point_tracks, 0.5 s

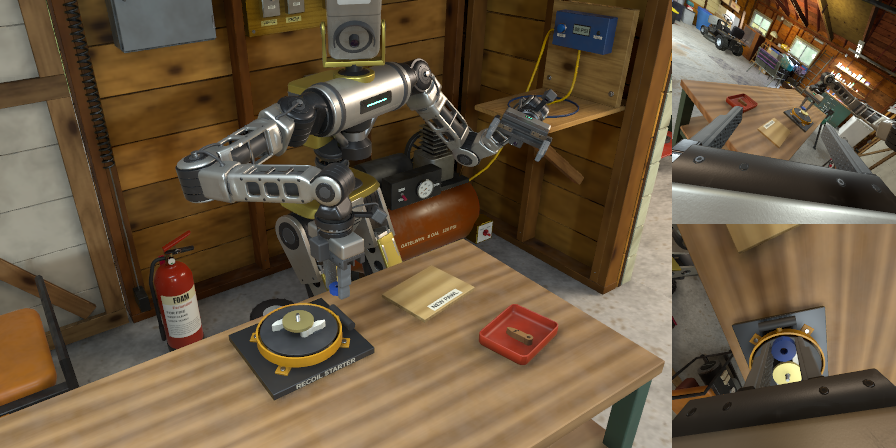R 3 116 1093, 4 88 48, 56 38 -73, 31. L 407 -182 1345, -45 51 -74, -86 -45 21, 110. Base. Camera 745, -4 -87 -49
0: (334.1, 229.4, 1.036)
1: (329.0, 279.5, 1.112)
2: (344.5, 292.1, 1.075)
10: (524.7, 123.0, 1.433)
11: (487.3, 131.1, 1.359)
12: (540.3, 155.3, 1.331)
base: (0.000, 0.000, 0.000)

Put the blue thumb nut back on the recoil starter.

0: (309.7, 232.4, 1.015)
1: (303.4, 285.9, 1.084)
2: (323.6, 293.5, 1.061)
10: (524.7, 123.0, 1.434)
11: (487.3, 131.2, 1.359)
12: (540.3, 155.4, 1.331)
